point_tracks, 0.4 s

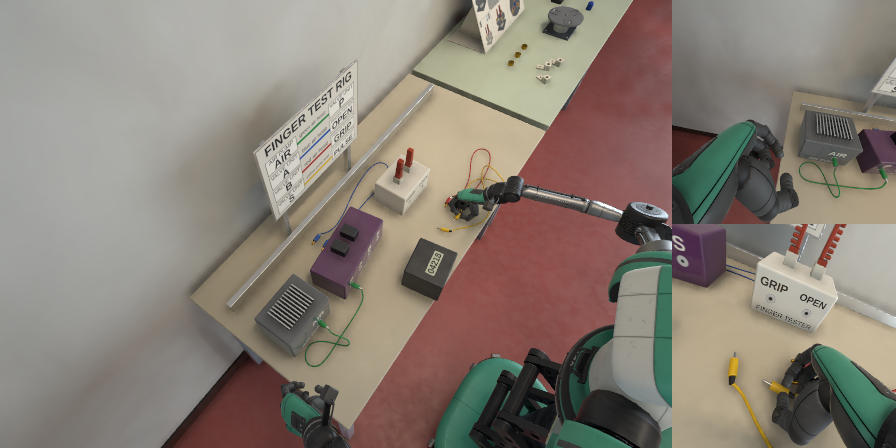R 416 -26 1395, -15 68 72, -71 -58 40, 1, tips 18 35 106, 19 56 108, 7 45 63, -10 43 56, -22 42 51. L -53 353 894, 26 -10 96, 96 7 -26, 12, tips 17 -28 106, 18 -66 108, 7 -44 74, -10 -40 66, -21 -39 60. Base. Camera 1185, -5 -53 -85
0: (470.9, 189.5, 1.309)
1: (459.6, 217.2, 1.391)
2: (454.5, 213.7, 1.399)
3: (0.018, 0.035, 0.106)
4: (0.019, 0.056, 0.108)
5: (0.007, 0.045, 0.063)
6: (-0.010, 0.043, 0.056)
7: (-0.022, 0.042, 0.051)
10: (290.4, 414.8, 0.779)
11: (317.5, 385.6, 0.890)
12: (303.8, 383.2, 0.898)
13: (0.017, -0.028, 0.106)
14: (0.018, -0.066, 0.108)
15: (0.007, -0.044, 0.074)
16: (-0.010, -0.040, 0.066)
17: (-0.021, -0.039, 0.060)
base: (0.000, 0.000, 0.000)

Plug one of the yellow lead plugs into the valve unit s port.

0: (467.7, 186.3, 1.252)
1: (453.4, 215.7, 1.331)
2: (449.5, 211.5, 1.341)
3: (0.019, 0.041, 0.103)
4: (0.020, 0.048, 0.103)
6: (-0.010, 0.042, 0.056)
7: (-0.021, 0.041, 0.051)
10: (290.4, 414.9, 0.779)
11: (317.6, 385.7, 0.890)
12: (303.7, 383.2, 0.898)
16: (-0.010, -0.041, 0.065)
17: (-0.021, -0.039, 0.059)
